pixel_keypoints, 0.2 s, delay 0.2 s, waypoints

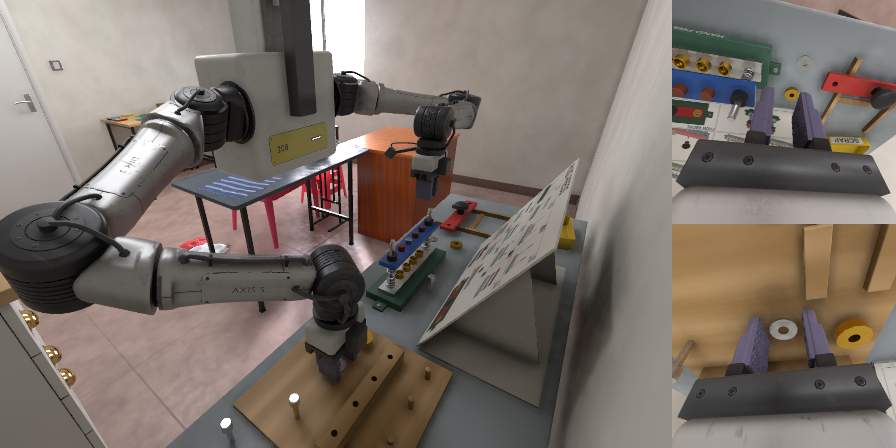R 3 228 536, 3 88 47, 58 -40 71, 38. L 231 -81 816, 4 88 47, 61 -39 69, 23. Base. Camera 472, -4 -88 -47

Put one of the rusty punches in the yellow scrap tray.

R499620499 L581388392581461401572469397 B500500500
